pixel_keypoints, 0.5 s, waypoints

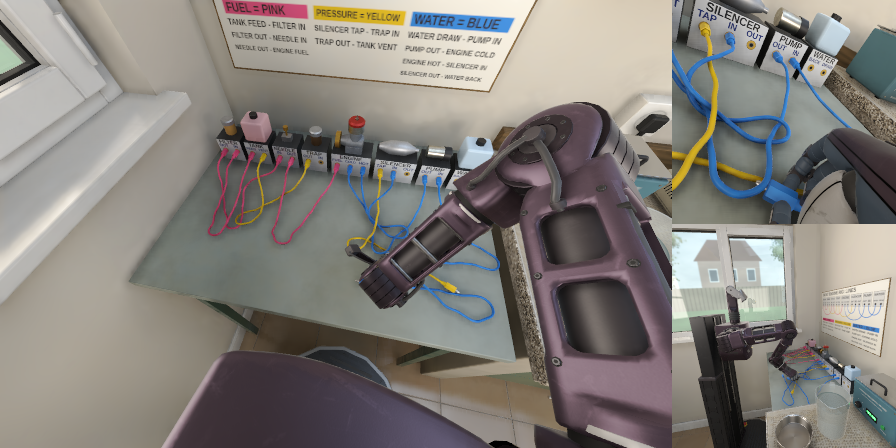R 132 87 587, -7 32 95, 78 -58 25, 0, tips 15 31 88, 15 51 90, 6 36 56, -8 33 51, -18 33 46. Base. Head 23 56. Camera 533, 0 -56 -83

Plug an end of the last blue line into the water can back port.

R573526454551550463557542463t501515491i503481490m500501497r500501497l501501498 B500500500
